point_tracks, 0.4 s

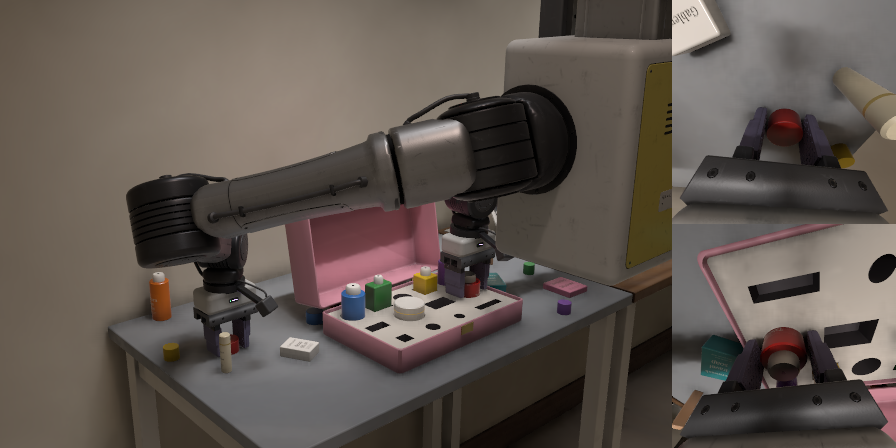R 246 114 1401, 1 96 29, -77 20 -60, 55. L -185 202 1273, 1 95 30, -77 20 -60, 41. Base. Camera 580, -1 -96 -29
0: (468.3, 222.9, 1.366)
1: (478.7, 279.0, 1.424)
2: (452.2, 288.8, 1.379)
10: (222.9, 275.6, 1.237)
11: (211.3, 346.5, 1.255)
12: (242.1, 336.0, 1.291)
base: (0.000, 0.000, 0.000)

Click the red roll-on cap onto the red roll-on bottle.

0: (468.4, 220.8, 1.365)
1: (478.6, 277.1, 1.423)
2: (452.4, 286.7, 1.378)
10: (222.8, 273.3, 1.236)
11: (221.7, 340.7, 1.266)
12: (231.8, 337.3, 1.278)
